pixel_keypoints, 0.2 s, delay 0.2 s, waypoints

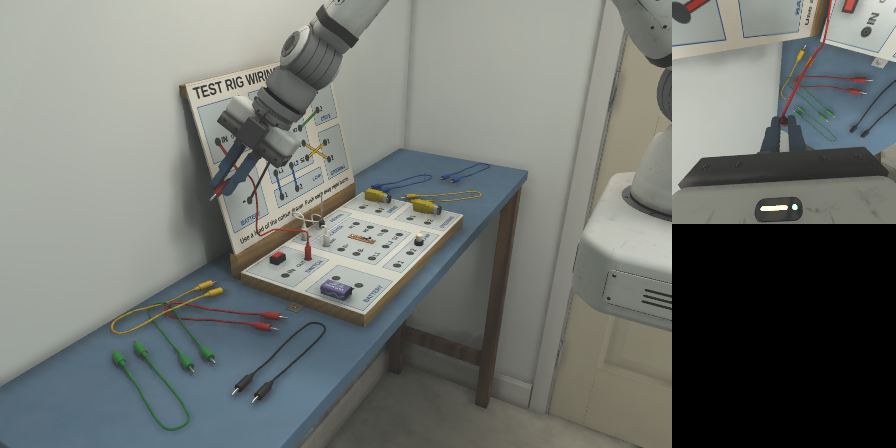R -167 -61 849, -59 77 24, 79 62 -1, 11. Base. Camera 1346, 0 -90 -43

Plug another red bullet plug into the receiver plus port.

R447330501397418509408430513 B501500500
